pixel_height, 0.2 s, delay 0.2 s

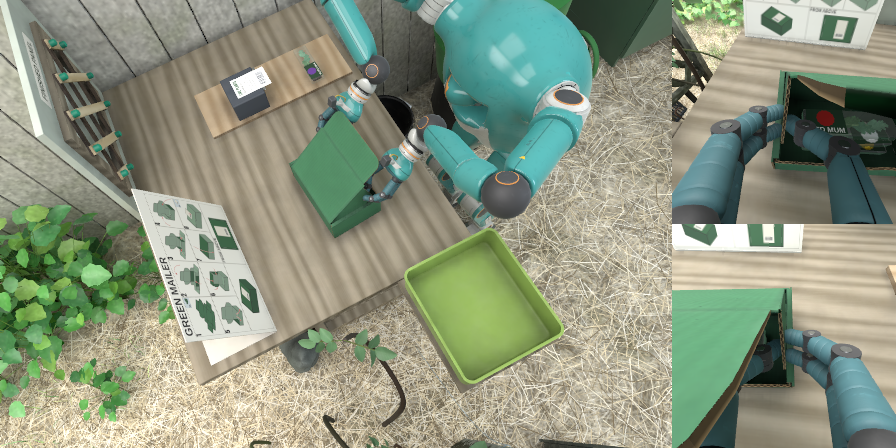R -153 1134 743, -63 65 -41, -55 -1 84, 0, tips 0 -8 143, 12 7 144, -12 7 144. L -38 1133 559, -70 56 -44, -53 0 85, 0, tips 0 7 144, 12 -6 146, -12 -7 147. Base. Camera 1254, -10 92 39, 99 11 0

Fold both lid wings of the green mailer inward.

R320135138505497495500t500514493i500490496m500488494 L364192143508502483500t500482490i500514493m500517492 B500500500
